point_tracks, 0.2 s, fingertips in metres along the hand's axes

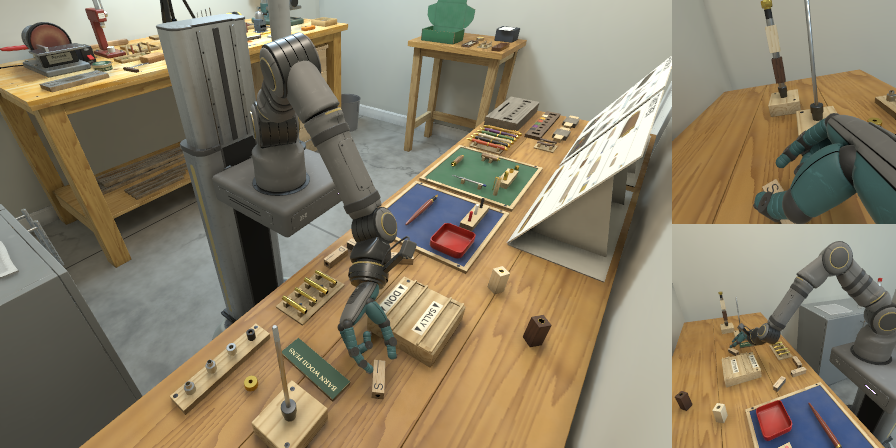R 63 200 562, 44 87 -22, -85 32 -42, 18, tips 13 18 104, 13 60 105, 6 37 62. Base. Camera 552, -1 -80 -60
0: (341.8, 284.6, 0.588)
1: (387.9, 352.1, 0.570)
2: (367.3, 364.2, 0.554)
3 thumb: (0.013, 0.018, 0.104)
4 index: (0.013, 0.060, 0.105)
5 middle: (0.006, 0.037, 0.062)
base: (0.000, 0.000, 0.000)

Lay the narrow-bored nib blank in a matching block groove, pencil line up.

0: (360.1, 277.2, 0.593)
1: (390.3, 353.5, 0.568)
2: (366.5, 359.4, 0.561)
3 thumb: (0.012, 0.018, 0.104)
5 middle: (0.005, 0.037, 0.063)
